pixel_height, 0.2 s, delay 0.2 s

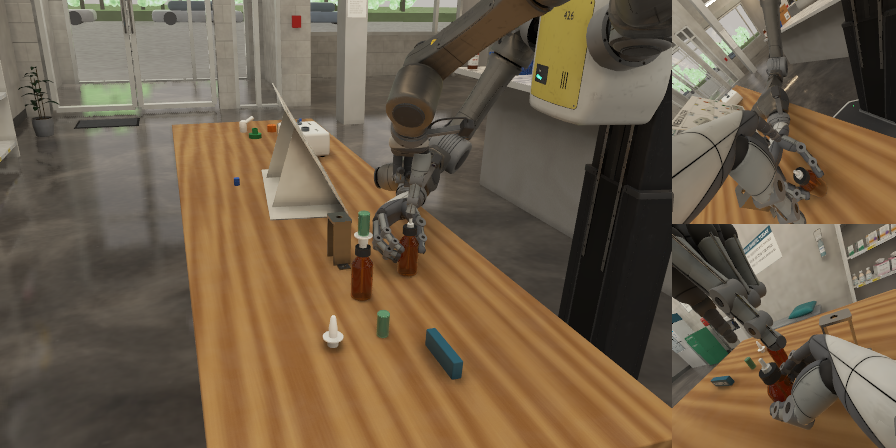R 145 446 976, 26 47 -84, -95 0 -30, 31, tips 14 25 134, 25 71 135, 7 74 135, -11 72 131. L 149 346 974, 0 100 1, -9 1 -100, 74, tips 9 10 133, 16 -112 134, 6 -47 80, -11 -43 71. Base. Camera 500, 1 38 93, 100 -1 0

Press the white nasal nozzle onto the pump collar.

R407249050500500500485t501532489i498483494m499489496r500497499 L420217144498480510475t503483501i500520501m500500500 B500500500
